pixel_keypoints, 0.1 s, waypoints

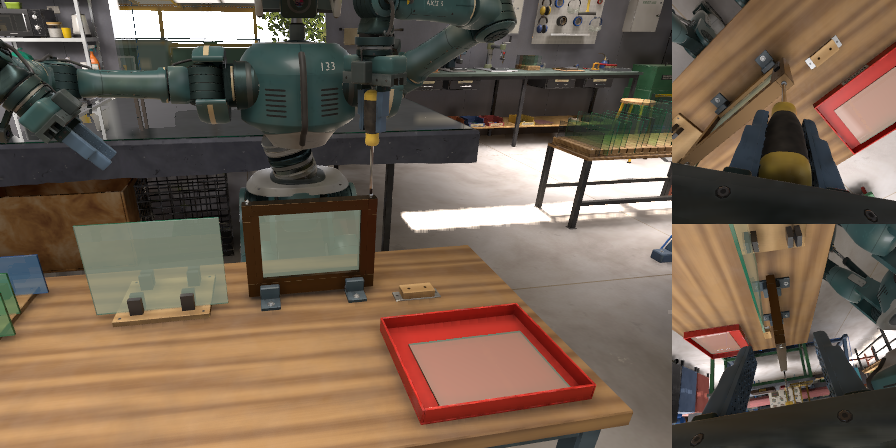R -403 -117 745, 62 61 50, -31 -40 86, 53. L 69 -188 805, 1 91 41, 73 28 -63, 29. Base. Camera 1279, 1 -91 -41

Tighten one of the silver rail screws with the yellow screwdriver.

R203323500266408500273392500 L536251502537354510533351495 B500500500
